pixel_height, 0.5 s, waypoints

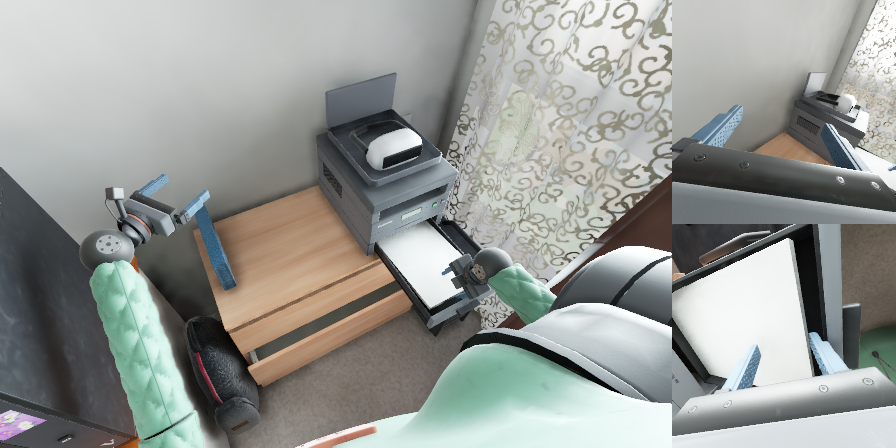R 349 902 505, -15 95 29, 44 32 -84, 68. L -355 556 563, 41 7 91, 91 2 -42, 110. Camera 960, 0 77 63, 100 0 0

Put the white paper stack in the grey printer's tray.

R458280094502500501511 L182187404500500500500
